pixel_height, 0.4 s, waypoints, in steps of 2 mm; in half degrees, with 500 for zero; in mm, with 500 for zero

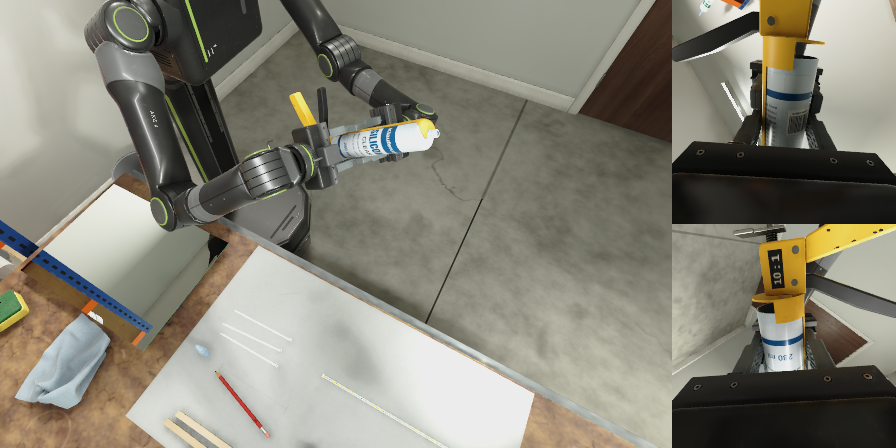R 25 530 517, 68 35 65, -22 -74 63, 50. L 40 514 503, -68 -35 -64, 22 74 -63, 50. Camera 1612, -1 85 53, 100 1 0

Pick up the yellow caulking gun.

R350144540500500500460 L359143549500500500460
